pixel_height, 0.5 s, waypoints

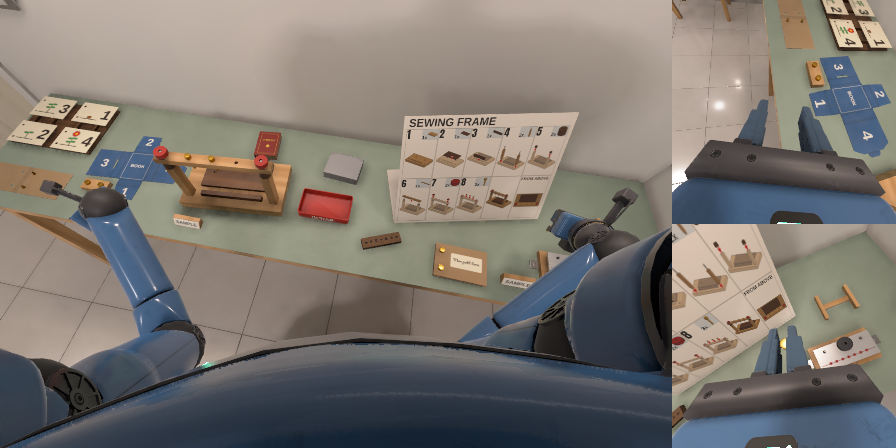R 518 629 338, 29 70 66, 91 1 -41, 13. L -612 681 390, -68 65 33, 44 0 90, 44. Base. Camera 808, 0 89 46, 100 0 0

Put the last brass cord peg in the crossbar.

R487186212501460501494 L091209128 B500500500
